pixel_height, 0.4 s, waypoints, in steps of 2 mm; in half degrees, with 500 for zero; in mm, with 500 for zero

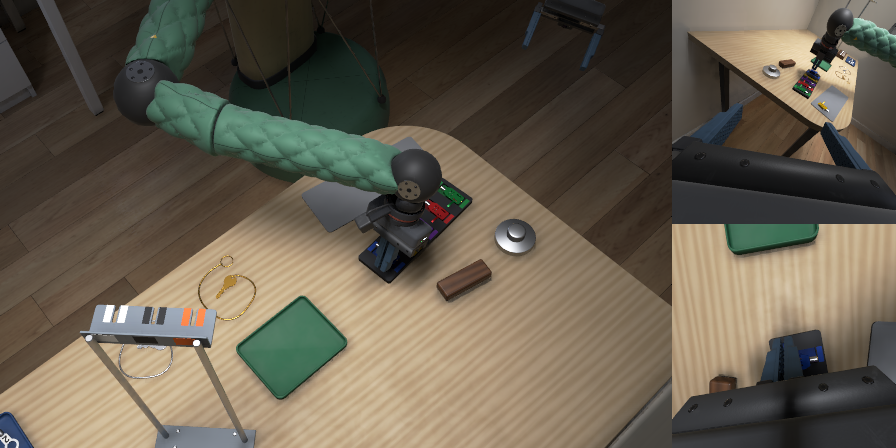R 39 1173 665, -24 94 -24, -73 -1 69, 3. L 392 1066 1073, -41 38 -83, -91 -15 38, 110. Camera 1963, -3 84 54, 100 4 0

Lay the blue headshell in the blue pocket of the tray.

R383263391500500500497 L554052448500500500500
